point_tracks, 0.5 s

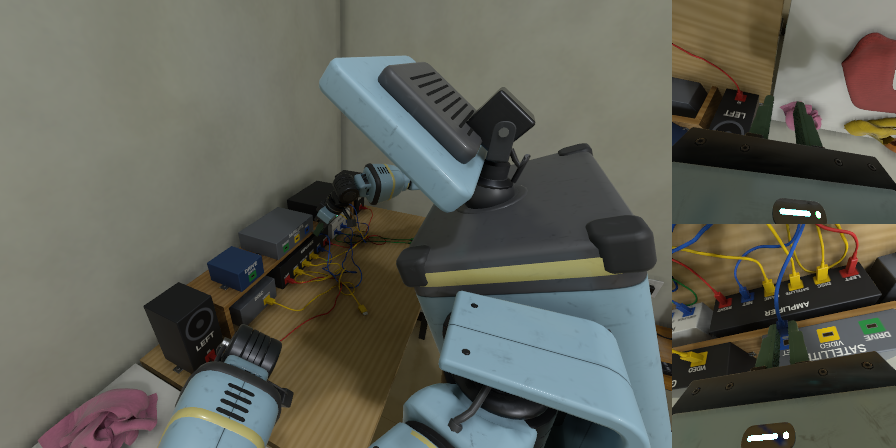R -62 24 1088, -44 65 62, -46 43 -78, 13. L -214 328 582, -43 65 63, -47 43 -77, 28. Base. Camera 706, -1 -88 -48
0: (332.5, 206.7, 1.013)
1: (319.9, 227.7, 1.101)
2: (315.2, 231.8, 1.075)
10: (236.3, 374.8, 0.507)
11: (211.9, 407.7, 0.563)
12: (230.9, 385.7, 0.600)
base: (0.000, 0.000, 0.000)

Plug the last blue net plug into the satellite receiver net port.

0: (328.9, 205.5, 1.020)
1: (315.8, 227.1, 1.103)
2: (313.0, 229.7, 1.087)
10: (236.2, 374.7, 0.506)
11: (211.8, 407.5, 0.563)
12: (230.8, 385.6, 0.600)
